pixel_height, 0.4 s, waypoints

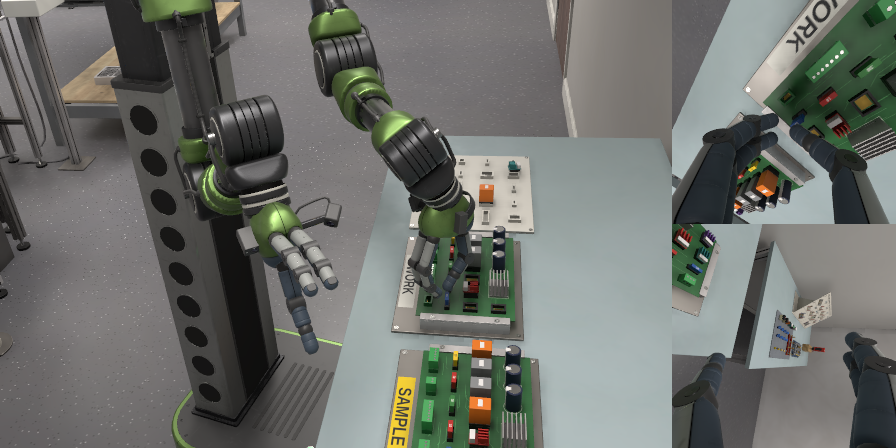R -67 530 635, 36 41 -84, 16 -91 -38, 126, tips 0 -75 146, 12 74 147, -12 74 147. L 109 718 914, -11 98 -19, 87 18 45, 12, tips 0 15 145, 12 -14 146, -12 -13 146. Base. Camera 787, -4 54 84, 100 8 0

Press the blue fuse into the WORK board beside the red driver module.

R312312257i500500500m500500500 L440287061500500500501t500500500i500500500m500500500
